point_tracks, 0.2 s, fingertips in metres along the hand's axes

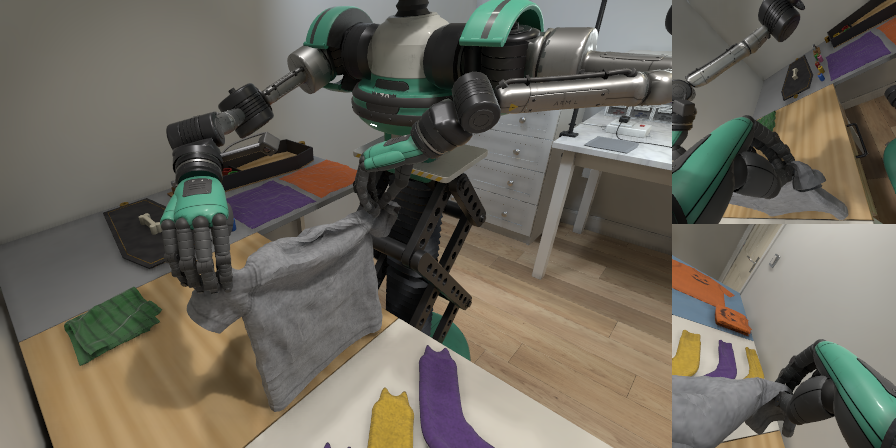R -142 70 487, 13 98 13, 20 10 -98, 0, tips 16 43 122, 20 57 125, 4 58 124, -13 53 122, -27 56 110. L 74 -38 654, -10 82 56, 90 32 -31, 0, tips 15 -44 122, 22 -57 125, 4 -54 124, -12 -51 122, -28 -53 109. Base. Camera 1330, -5 -87 -50
0: (205.8, 184.0, 0.471)
1: (223.0, 276.9, 0.496)
2: (221.6, 280.8, 0.477)
3 thumb: (0.016, 0.043, 0.122)
4 index: (0.020, 0.057, 0.125)
5 middle: (0.004, 0.058, 0.124)
6 ring: (-0.013, 0.053, 0.122)
7 little: (-0.027, 0.056, 0.110)
10: (391.6, 133.1, 0.587)
11: (384.1, 202.4, 0.651)
12: (373.1, 198.8, 0.657)
13 thumb: (0.015, -0.044, 0.122)
14 index: (0.022, -0.057, 0.125)
15 middle: (0.004, -0.054, 0.124)
16 ring: (-0.012, -0.051, 0.122)
17 little: (-0.028, -0.053, 0.109)
base: (0.000, 0.000, 0.000)

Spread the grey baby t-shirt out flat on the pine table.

0: (198.9, 183.5, 0.482)
1: (216.5, 273.7, 0.510)
2: (215.0, 277.8, 0.491)
3 thumb: (0.017, 0.051, 0.119)
4 index: (0.020, 0.049, 0.122)
5 middle: (0.004, 0.056, 0.123)
10: (381.0, 133.3, 0.602)
11: (375.6, 201.5, 0.665)
12: (364.9, 198.1, 0.671)
13 thumb: (0.017, -0.055, 0.118)
14 index: (0.020, -0.047, 0.122)
15 middle: (0.004, -0.053, 0.123)
